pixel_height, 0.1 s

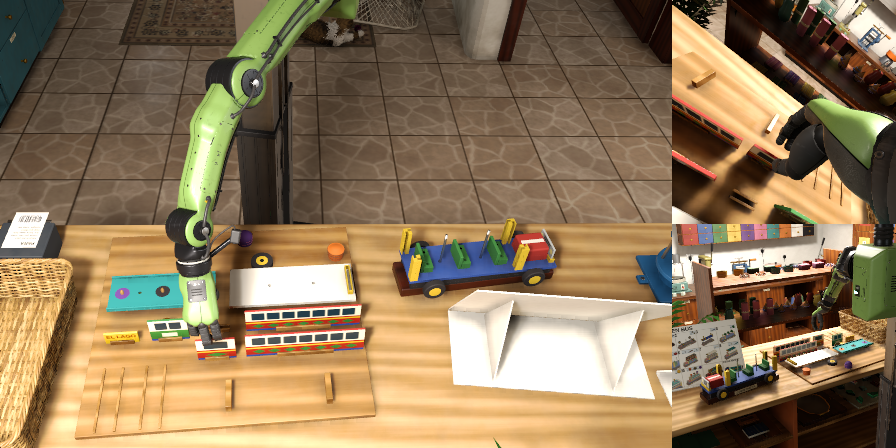R -199 1050 729, 2 99 14, 14 13 -98, 21, tips 15 29 124, 24 65 125, 6 65 126, -10 40 66. Base. Camera 1172, 3 72 70, 100 -4 0

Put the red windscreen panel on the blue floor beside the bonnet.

R214333100492503502500t500500500i500500500m500500499r500499500 B500500500
